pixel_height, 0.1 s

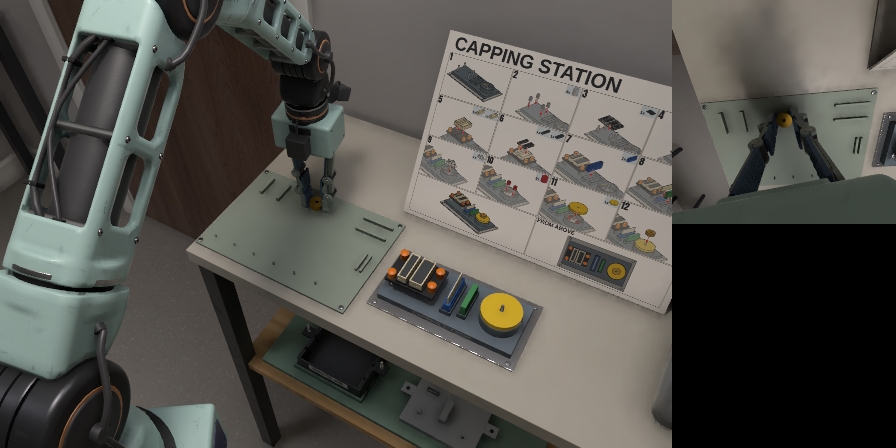R -81 750 741, -1 100 0, 93 1 -38, 25. Base. Camera 775, -5 74 67, 100 6 0

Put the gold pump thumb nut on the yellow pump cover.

R315194030500499500491 B500500500
